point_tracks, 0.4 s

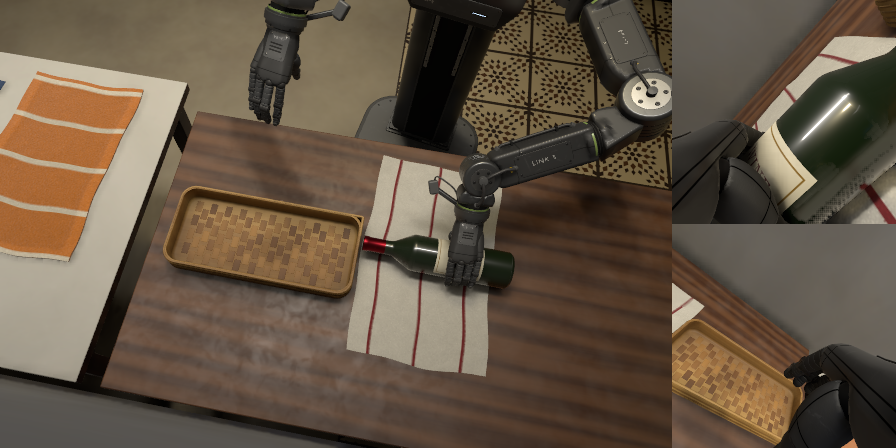R -86 -215 836, -2 39 92, -36 86 -37, 81, tips 13 -10 103, 18 89 104, 3 90 105, -11 90 102, -24 88 86. L 235 81 1003, 3 52 86, 19 -84 50, 65, tips 12 0 104, 18 -81 106, 4 -73 106, -10 -76 103, -23 -88 85. Base. Camera 973, 2 -39 -92
0: (278.0, 44.7, 0.725)
1: (295.7, 73.6, 0.854)
2: (271.9, 119.0, 0.817)
3: (0.013, -0.010, 0.103)
4: (0.018, 0.089, 0.104)
5: (0.003, 0.090, 0.105)
6: (-0.011, 0.090, 0.102)
7: (-0.024, 0.088, 0.086)
10: (462.3, 233.4, 0.900)
11: (452.3, 244.9, 1.024)
12: (449.2, 281.7, 0.982)
13: (0.012, 0.000, 0.104)
14: (0.018, -0.081, 0.106)
15: (0.004, -0.073, 0.106)
16: (-0.010, -0.076, 0.103)
17: (-0.023, -0.088, 0.085)
base: (0.000, 0.000, 0.000)

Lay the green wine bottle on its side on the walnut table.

0: (302.9, 58.1, 0.753)
1: (312.9, 87.4, 0.879)
2: (298.0, 124.7, 0.848)
3: (0.013, 0.003, 0.104)
4: (0.018, 0.075, 0.105)
5: (0.003, 0.076, 0.105)
6: (-0.011, 0.076, 0.102)
7: (-0.023, 0.078, 0.090)
10: (462.2, 233.1, 0.900)
11: (452.1, 244.4, 1.024)
12: (449.1, 281.7, 0.981)
13: (0.013, 0.001, 0.104)
14: (0.018, -0.083, 0.106)
15: (0.004, -0.074, 0.107)
16: (-0.010, -0.077, 0.103)
17: (-0.023, -0.089, 0.084)
